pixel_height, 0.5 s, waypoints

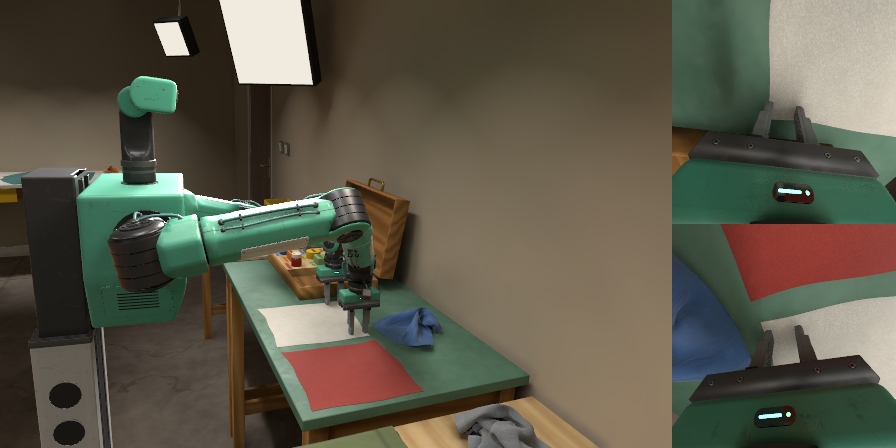R 85 635 1333, 0 100 0, -95 0 -32, 32. L 12 635 1545, 0 100 0, -94 0 -33, 31. Base. Camera 648, 1 24 97, 100 -3 0

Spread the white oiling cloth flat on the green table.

R357329011500500501488 L332301009500500501488 B500500500
